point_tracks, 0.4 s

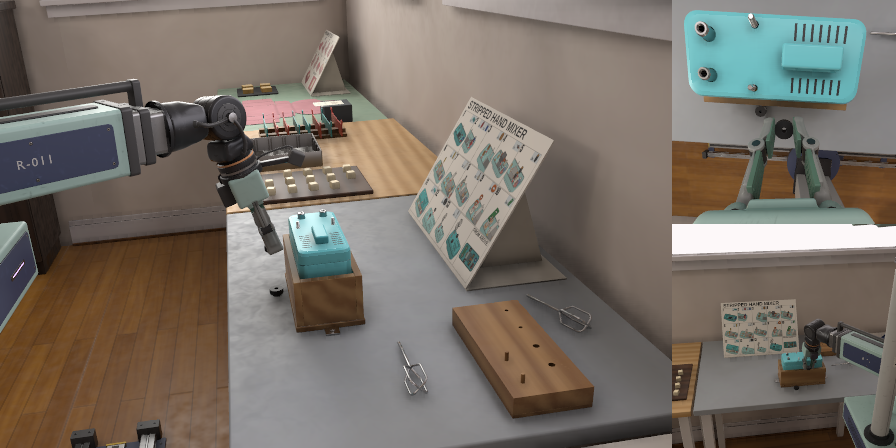R -109 28 1142, 33 85 41, 25 34 -91, 22. Base. Camera 562, -5 -93 -36
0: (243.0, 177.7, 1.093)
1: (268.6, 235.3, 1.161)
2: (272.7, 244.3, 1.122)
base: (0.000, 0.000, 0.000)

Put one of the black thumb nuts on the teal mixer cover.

0: (268.5, 141.1, 1.080)
1: (279.4, 200.3, 1.158)
2: (294.8, 202.9, 1.141)
